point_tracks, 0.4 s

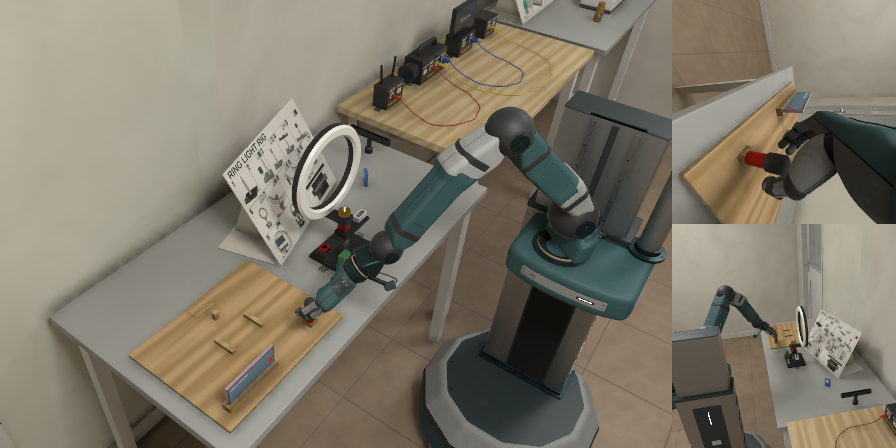R -56 191 1433, -54 33 77, -57 53 -63, 47, tips 15 16 124, 21 78 125, 4 78 125. Base. Camera 1148, 3 -76 -65
0: (339.2, 291.9, 1.341)
1: (319.6, 295.5, 1.454)
2: (302.7, 312.8, 1.413)
3: (0.015, 0.016, 0.124)
4: (0.021, 0.078, 0.125)
5: (0.004, 0.078, 0.125)
base: (0.000, 0.000, 0.000)

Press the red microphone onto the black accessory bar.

0: (338.7, 291.9, 1.343)
1: (318.6, 296.3, 1.455)
2: (303.1, 312.1, 1.417)
3: (0.015, 0.020, 0.124)
4: (0.021, 0.073, 0.125)
5: (0.004, 0.073, 0.125)
base: (0.000, 0.000, 0.001)
